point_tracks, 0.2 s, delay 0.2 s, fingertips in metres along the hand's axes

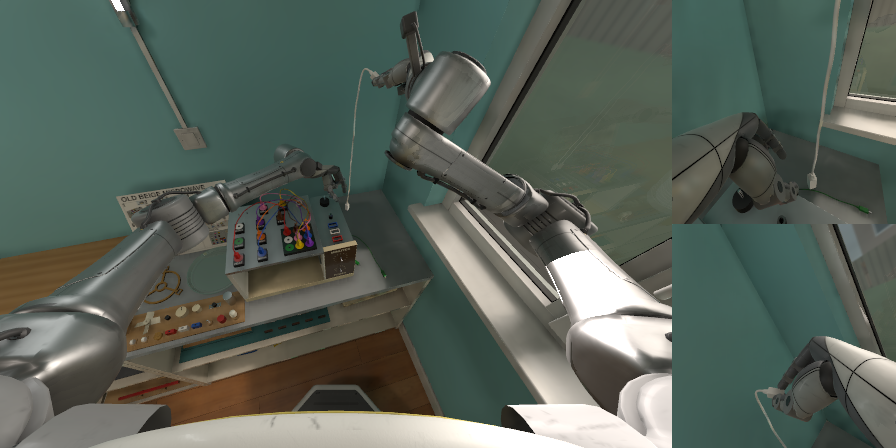R 98 -307 474, -58 -28 76, 72 -61 32, 1, tips 17 39 134, 18 63 135, 7 48 69, -11 47 61. L 16 -110 816, 42 76 50, -50 65 -57, 22, tips 14 -24 134, 16 -78 135, 7 -47 80, -11 -43 72. Base. Head 0 49. Camera 1637, 0 -66 -75
0: (433.0, 63.4, 0.383)
1: (378.0, 80.1, 0.471)
2: (384.3, 76.1, 0.478)
3 thumb: (0.017, 0.039, 0.134)
4 index: (0.018, 0.063, 0.135)
5 middle: (0.007, 0.048, 0.069)
6 ring: (-0.011, 0.047, 0.061)
10: (324.6, 163.6, 0.756)
11: (336.5, 196.3, 0.804)
12: (342.1, 189.6, 0.828)
13 thumb: (0.014, -0.024, 0.134)
14 index: (0.016, -0.078, 0.135)
15 middle: (0.007, -0.047, 0.080)
16 ring: (-0.011, -0.043, 0.072)
base: (0.000, 0.000, 0.000)
head: (0.001, 0.850)

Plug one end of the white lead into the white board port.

0: (433.1, 63.3, 0.383)
1: (378.1, 80.0, 0.471)
2: (384.3, 76.1, 0.477)
3 thumb: (0.016, 0.046, 0.132)
4 index: (0.018, 0.056, 0.133)
5 middle: (0.007, 0.049, 0.068)
13 thumb: (0.014, -0.023, 0.134)
15 middle: (0.007, -0.047, 0.081)
16 ring: (-0.011, -0.044, 0.071)
head: (-0.001, 0.850)
